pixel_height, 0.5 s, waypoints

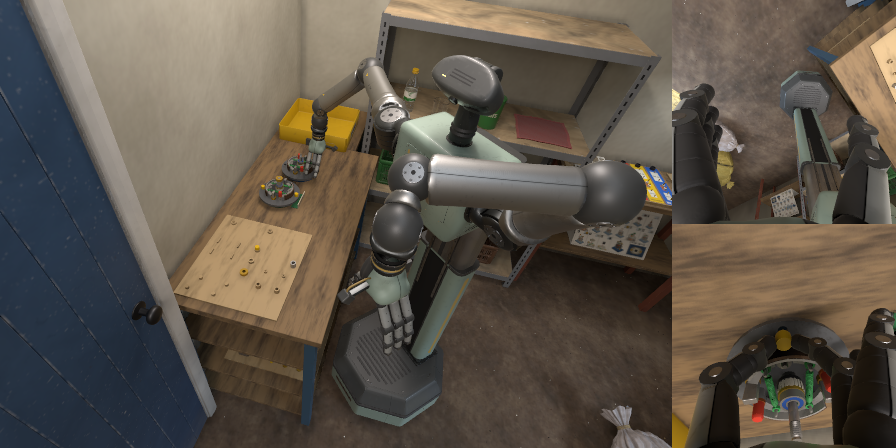R -11 1069 1492, -2 100 -6, -28 -6 -96, 12, tips 0 -16 144, 23 86 142, 0 14 146, -23 78 145. L 125 626 404, 0 100 0, -52 0 86, 126, tips 0 76 145, 23 -74 147, 0 -74 147, -23 -74 147. Base. Camera 1135, 6 70 71, 100 -8 0

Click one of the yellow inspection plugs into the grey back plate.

R315166057499500501488t500510496i500503498m500483493r500500500 L374311508 B500500500
